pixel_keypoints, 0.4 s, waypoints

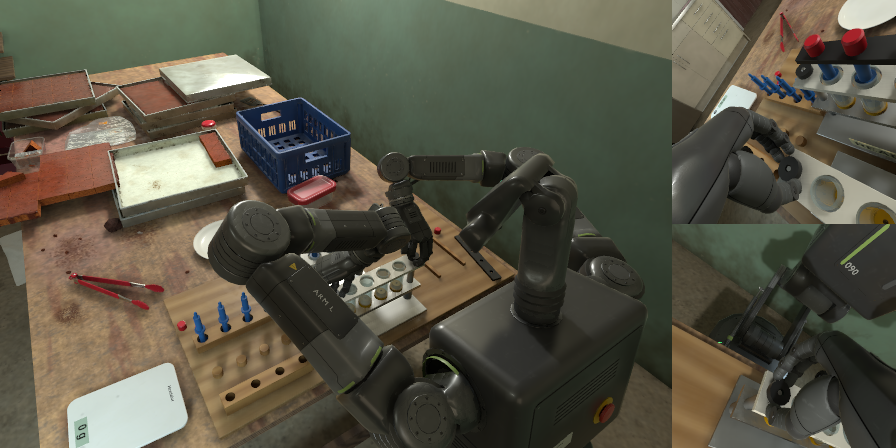R 192 76 1058, -1 79 62, 46 55 -70, 26, tips 15 26 124, 23 67 126, 6 67 125, -10 40 66, -21 39 59. L -7 150 960, -1 78 62, 100 4 -4, 27, tips 14 -27 125, 23 -69 126, 6 -67 126, -10 -40 66, -22 -39 59. Base. Camera 886, 1 -78 -62

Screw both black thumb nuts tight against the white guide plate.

R583486500574540494579549507t502519495i499491497m500491496r500500497l500500497 L496541501501601500490599501t503476492i499512497m499511496r500500497l501500497 B500499500
